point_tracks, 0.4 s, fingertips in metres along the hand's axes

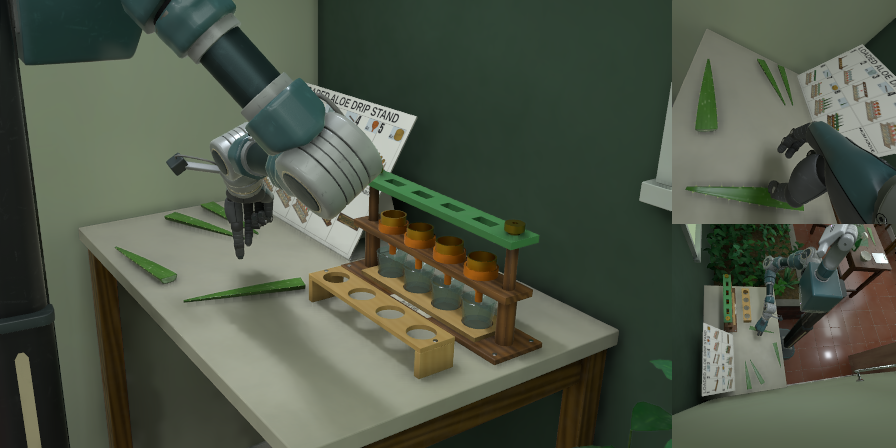R -164 35 1368, -1 94 35, -1 -35 94, 41, tips 15 19 125, 24 75 126, 6 75 125, -10 40 66, -22 39 60. Base. Camera 595, 1 -94 -35
0: (238.1, 177.1, 1.326)
1: (238.7, 249.9, 1.339)
2: (242.5, 236.8, 1.397)
3 thumb: (0.015, 0.019, 0.125)
4 index: (0.024, 0.075, 0.126)
5 middle: (0.006, 0.075, 0.125)
6 ring: (-0.010, 0.040, 0.066)
7 little: (-0.022, 0.039, 0.060)
base: (0.000, 0.000, 0.000)

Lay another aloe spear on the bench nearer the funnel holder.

0: (203.3, 175.3, 1.343)
1: (199.1, 246.9, 1.357)
2: (214.6, 234.7, 1.412)
6 ring: (-0.010, 0.040, 0.065)
7 little: (-0.021, 0.039, 0.059)
base: (0.000, 0.000, -0.001)
